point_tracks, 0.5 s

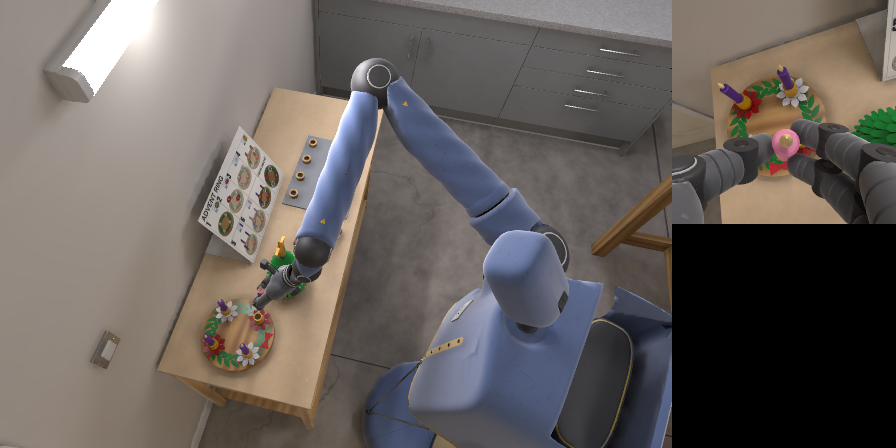R -218 210 1355, -55 38 74, 45 -62 65, 10, tips 0 -18 176, 15 14 178, -15 14 177. Base. Camera 1576, 1 -49 -87
0: (280.2, 282.3, 1.265)
1: (258.7, 297.3, 1.345)
2: (264.3, 290.1, 1.364)
3: (0.000, -0.018, 0.176)
4: (0.015, 0.014, 0.178)
5: (-0.015, 0.014, 0.177)
base: (0.000, 0.000, 0.000)

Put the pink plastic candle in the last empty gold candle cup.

0: (268.7, 307.3, 1.358)
1: (252.3, 311.4, 1.454)
2: (256.0, 306.3, 1.464)
3: (0.000, -0.011, 0.174)
4: (0.015, 0.006, 0.176)
5: (-0.015, 0.010, 0.176)
base: (0.000, 0.000, -0.001)
